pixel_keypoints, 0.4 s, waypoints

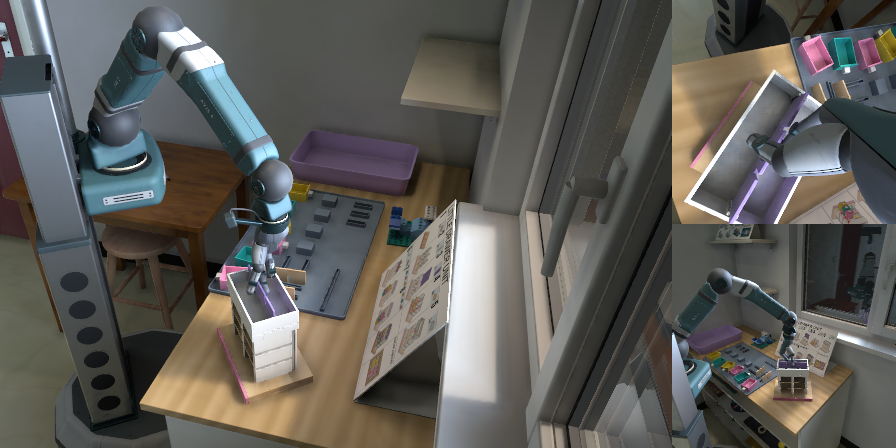R -135 132 1127, 13 99 -1, -26 4 96, 0, tips 52 49 116, 21 49 122, 6 40 64. Base. Camera 948, 5 -82 -56

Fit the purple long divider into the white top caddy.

R426504497t503500499i500500500m500500500 B500500500
